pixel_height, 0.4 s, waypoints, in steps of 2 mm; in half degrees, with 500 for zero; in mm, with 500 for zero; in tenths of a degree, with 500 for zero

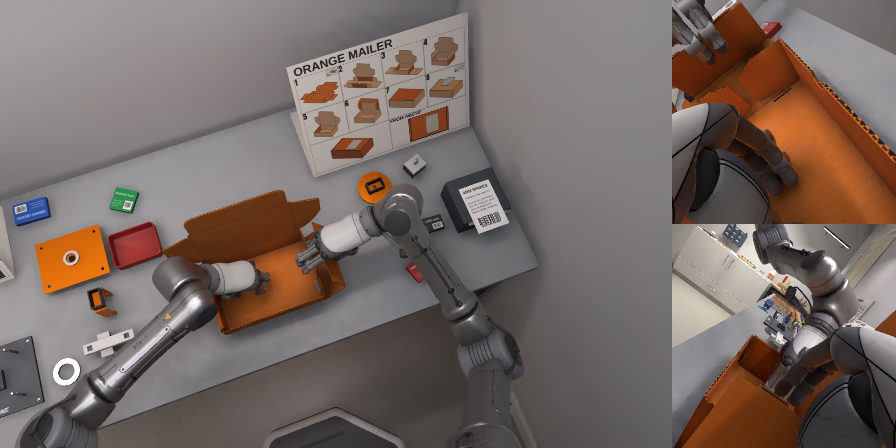R -32 1216 319, -39 91 -15, -85 -41 -32, 65, tips 12 8 134, 25 89 136, 7 89 135, -11 43 72. L -202 1300 272, -1 100 0, -94 -1 -35, 31, tips 15 -27 135, 25 -73 135, 7 -74 135, -11 -44 71. Base. Camera 2099, 0 95 32, 100 0 0

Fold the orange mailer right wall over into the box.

R291270447500500501497t501504500i500500500m500500500r500500500 L247291396500500499501t500498499i501498501m500501500r500500500 B500500500
